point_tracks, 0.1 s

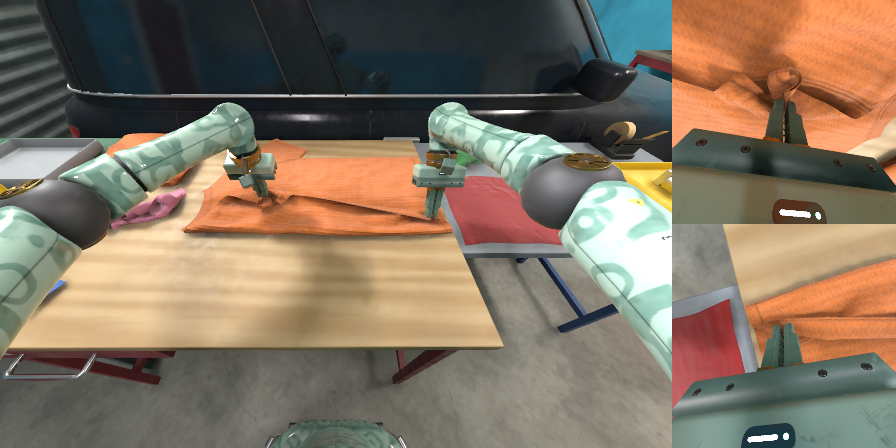R 249 -30 587, 0 92 40, -100 0 1, 3. L -206 -89 626, 0 52 85, -100 0 0, 4. Base. Head 0 49. Camera 1250, 0 -66 -75
0: (438.8, 164.9, 0.538)
1: (434.7, 211.7, 0.587)
2: (425.8, 211.6, 0.587)
10: (247.1, 158.1, 0.524)
11: (257.1, 191.2, 0.626)
12: (265.7, 191.2, 0.626)
base: (0.000, 0.000, 0.000)
head: (0.000, 0.850)

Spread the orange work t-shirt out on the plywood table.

0: (438.6, 165.3, 0.539)
1: (434.1, 211.9, 0.587)
2: (426.4, 211.9, 0.588)
10: (247.1, 159.1, 0.525)
11: (256.9, 191.8, 0.628)
12: (266.1, 191.8, 0.628)
head: (0.000, 0.848)
